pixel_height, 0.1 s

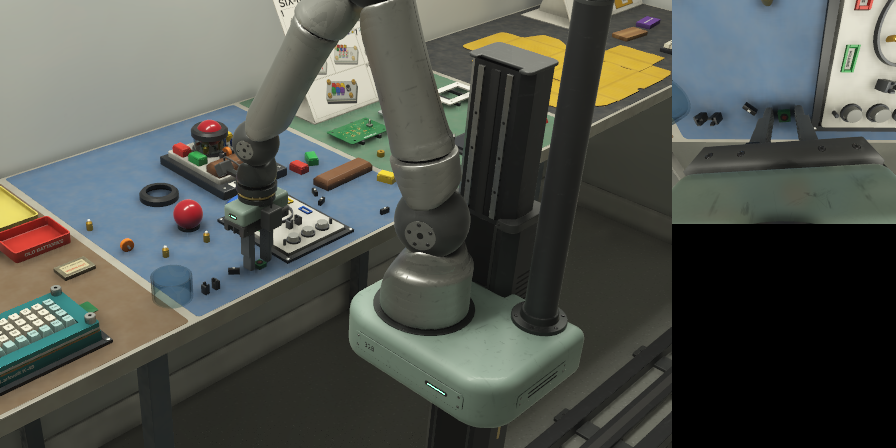R -111 868 1371, 0 100 0, 65 0 76, 30. Base. Camera 883, 2 50 87, 100 -3 0

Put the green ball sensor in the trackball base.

R257257015500500500482 B500500500
